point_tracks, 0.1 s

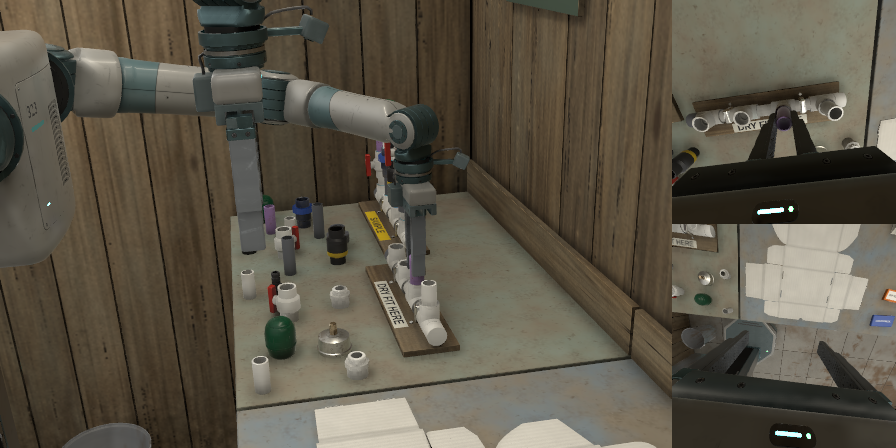R -92 -9 844, 6 93 36, 11 35 -93, 128. L 146 76 1399, 6 93 35, 14 34 -93, 26. Base. Camera 682, -6 -93 -36
0: (239.8, 107.4, 0.801)
1: (250.8, 193.6, 0.912)
2: (251.7, 239.4, 0.775)
10: (413.4, 202.6, 1.357)
11: (418.1, 269.4, 1.378)
12: (412.1, 259.7, 1.420)
base: (0.000, 0.000, 0.000)

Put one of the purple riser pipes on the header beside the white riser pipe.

0: (241.3, 107.5, 0.801)
1: (251.9, 193.7, 0.913)
2: (253.0, 239.5, 0.775)
10: (414.3, 202.8, 1.357)
11: (420.1, 271.5, 1.370)
12: (411.8, 258.1, 1.428)
